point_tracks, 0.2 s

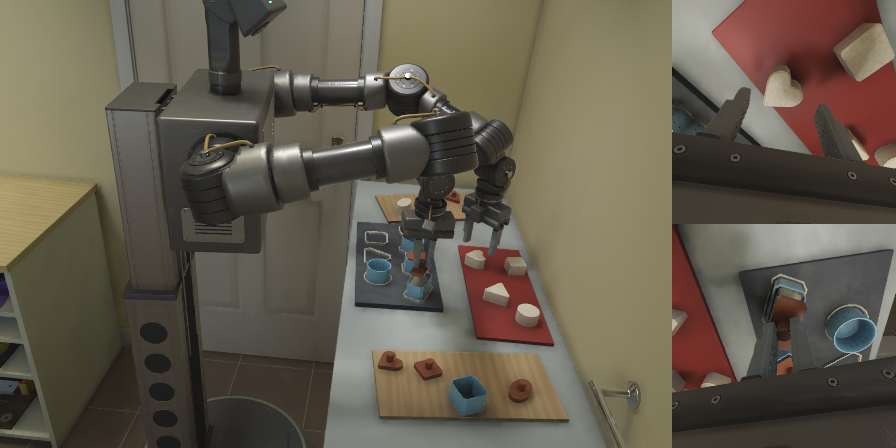R 196 85 1290, -5 88 48, -100 -2 -7, 14. L 363 50 1430, -5 88 48, 61 41 -68, 70. Base. Camera 1647, 5 -88 -48
0: (428.1, 213.6, 1.233)
1: (428.6, 260.4, 1.291)
2: (413.7, 260.1, 1.289)
10: (487.0, 200.2, 1.373)
11: (492.9, 250.5, 1.400)
12: (465.0, 235.3, 1.461)
base: (0.000, 0.000, 0.000)

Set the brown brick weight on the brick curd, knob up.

0: (428.0, 214.5, 1.234)
1: (428.2, 261.2, 1.292)
2: (414.1, 260.9, 1.290)
10: (487.1, 200.8, 1.372)
11: (493.1, 251.1, 1.400)
12: (465.2, 235.9, 1.461)
